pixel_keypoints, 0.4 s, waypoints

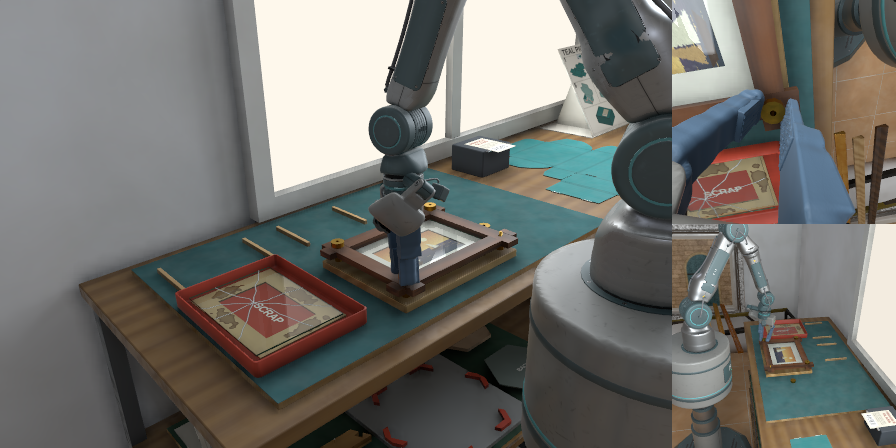R 120 87 983, 9 94 32, 23 30 -93, 23. Base. Camera 557, -6 -91 -40

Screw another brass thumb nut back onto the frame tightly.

R567475501570572496558582510 B500500500
